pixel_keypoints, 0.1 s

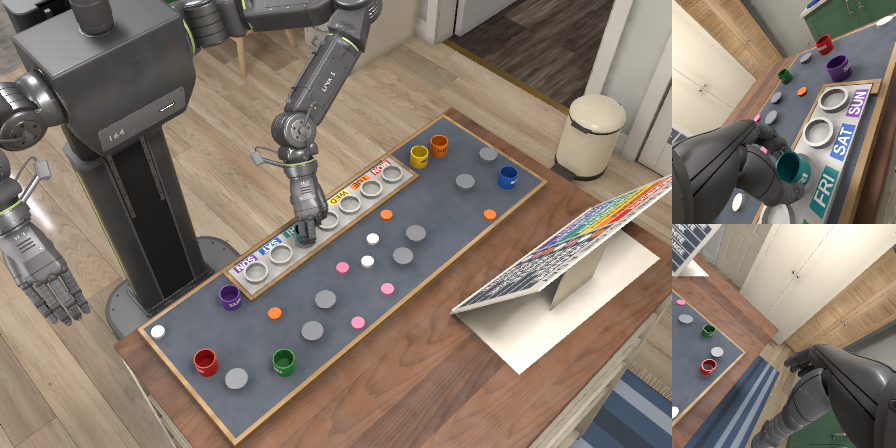R -386 91 963, 3 62 78, 67 57 -48, 81, tips 13 -10 103, 18 89 104, 3 90 105, -11 90 102, -24 88 86. L -62 10 1339, 3 63 78, -25 -75 61, 35, tips 13 -15 105, 20 -63 106, 5 -62 105, -9 -35 47, -18 -35 42. Camera 1106, -3 -63 -78

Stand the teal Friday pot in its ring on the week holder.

R198518500213563500247627500 L463440493464483495471519491t500505500i500495500m500494500r500500501l501501501
